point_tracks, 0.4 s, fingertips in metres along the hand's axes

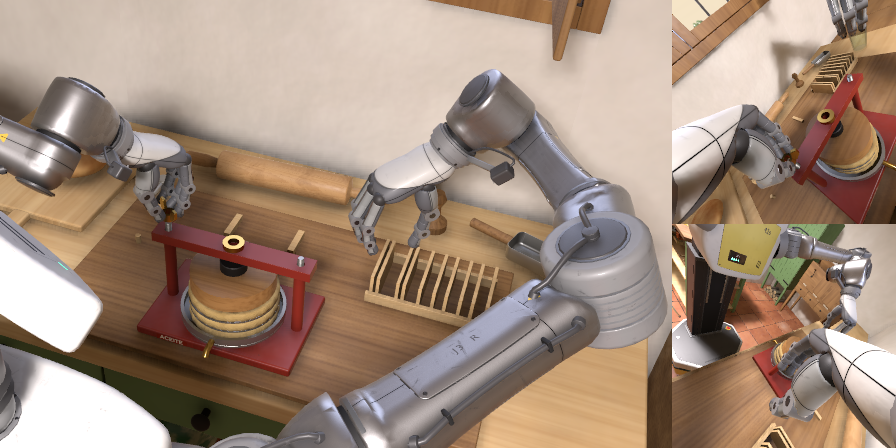R 80 24 1118, -8 78 62, -99 3 -16, 44, tips 14 21 134, 25 81 136, 7 81 135, -11 82 132. L -248 -22 1179, -5 75 65, -71 43 -56, 10, tips 16 -37 134, 26 -63 135, 6 -63 135, -11 -58 130. Base. Camera 929, 7 -78 -62
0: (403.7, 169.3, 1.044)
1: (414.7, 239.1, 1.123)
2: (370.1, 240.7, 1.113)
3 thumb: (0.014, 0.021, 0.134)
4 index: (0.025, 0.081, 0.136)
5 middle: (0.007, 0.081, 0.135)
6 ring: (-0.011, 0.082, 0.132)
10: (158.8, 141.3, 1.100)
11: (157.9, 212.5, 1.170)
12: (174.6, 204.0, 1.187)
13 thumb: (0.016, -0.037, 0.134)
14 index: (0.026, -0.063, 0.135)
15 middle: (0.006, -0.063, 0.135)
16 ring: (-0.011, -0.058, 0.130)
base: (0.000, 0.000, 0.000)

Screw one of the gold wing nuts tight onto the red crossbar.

0: (403.7, 169.3, 1.044)
1: (414.8, 239.1, 1.123)
2: (370.0, 240.7, 1.113)
3 thumb: (0.014, 0.020, 0.134)
10: (158.0, 147.7, 1.105)
11: (160.0, 216.9, 1.178)
12: (171.1, 211.1, 1.189)
13 thumb: (0.016, -0.056, 0.127)
14 index: (0.023, -0.049, 0.130)
15 middle: (0.006, -0.057, 0.132)
16 ring: (-0.011, -0.059, 0.130)
